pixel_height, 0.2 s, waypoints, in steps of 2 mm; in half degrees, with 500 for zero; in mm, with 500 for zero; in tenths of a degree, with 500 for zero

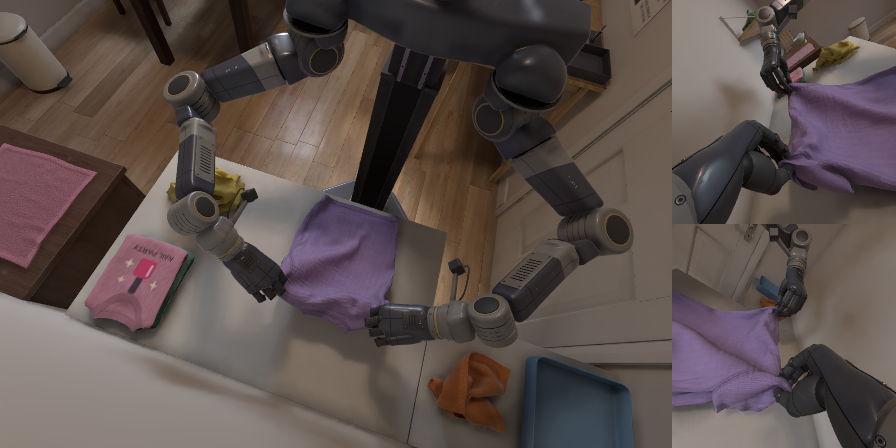R -89 702 168, 16 98 -12, 79 -21 -58, 2, tips 17 41 123, 21 58 125, 4 57 125, -12 53 122, -27 55 109. L 150 702 87, -21 98 1, 98 21 -4, 2, tips 16 -40 122, 21 -57 125, 4 -58 125, -12 -54 122, -28 -56 109. Base. Camera 1615, 7 91 41, 100 -7 0

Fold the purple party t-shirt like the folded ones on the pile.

R278249496496484492498t500506498i500494498m500498499r500501500l500500500 L395290496501514508498t500496499i500505498m500501500r500500500l500500500 B500500500
